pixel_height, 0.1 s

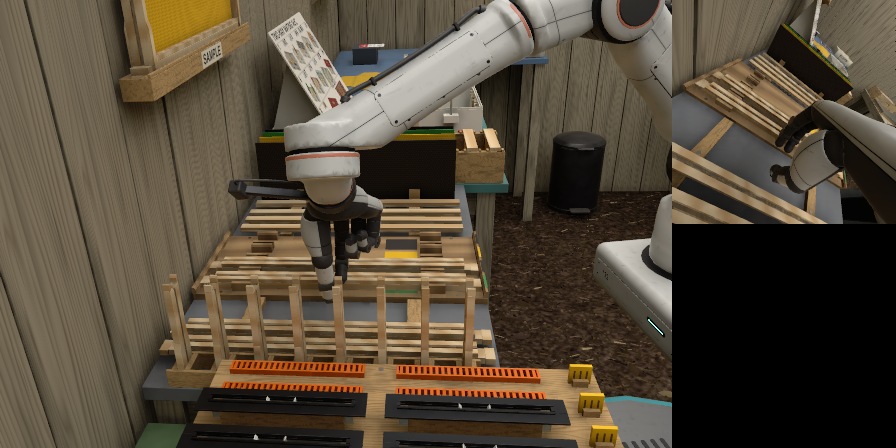R -33 482 831, 0 100 1, 13 -1 99, 34, tips 21 39 176, 34 94 178, 9 94 178, -14 56 91, -30 55 83. Base. Camera 537, -2 42 91, 100 5 0

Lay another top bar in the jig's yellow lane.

R327296054498499500500t500500500i500500500m500500500r500501501l500500501 B500500500
